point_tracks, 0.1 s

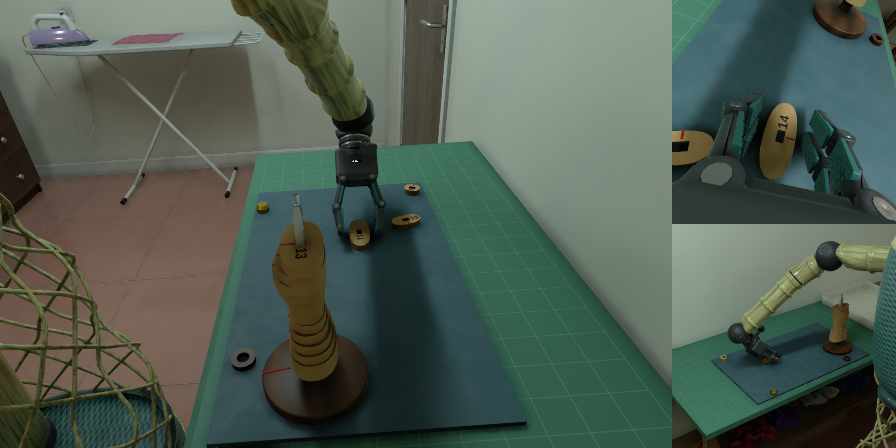R 44 2 844, 5 97 -22, -100 5 0, 59. Camera 498, -5 -84 -54
0: (354.8, 164.2, 0.870)
1: (379.1, 222.9, 0.844)
2: (337.7, 224.9, 0.844)

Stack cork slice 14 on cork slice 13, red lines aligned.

0: (354.9, 164.2, 0.870)
1: (372.6, 223.2, 0.843)
2: (344.4, 224.6, 0.844)
